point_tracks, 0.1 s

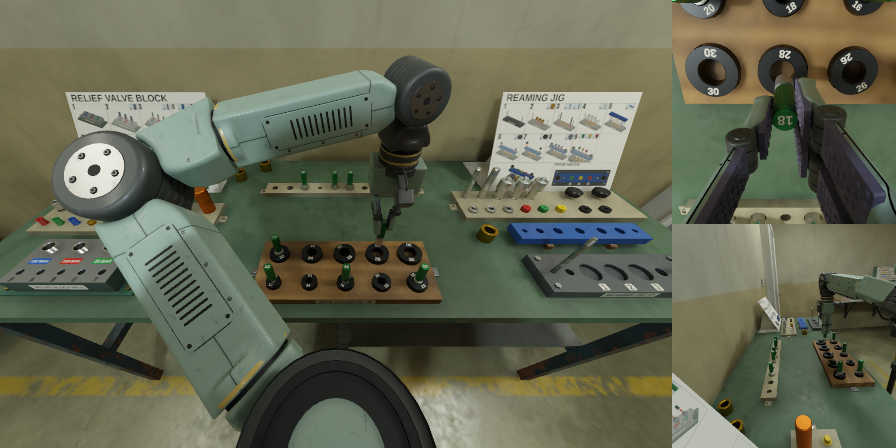R 100 -4 470, 0 68 73, -100 0 0, 15. Base. Head 0 46. Camera 475, 0 -69 -72
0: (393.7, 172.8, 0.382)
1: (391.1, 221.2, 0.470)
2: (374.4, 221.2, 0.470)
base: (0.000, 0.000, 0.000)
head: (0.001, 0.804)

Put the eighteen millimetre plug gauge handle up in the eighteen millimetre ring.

0: (400.3, 191.5, 0.347)
1: (394.6, 240.8, 0.433)
2: (380.0, 240.7, 0.433)
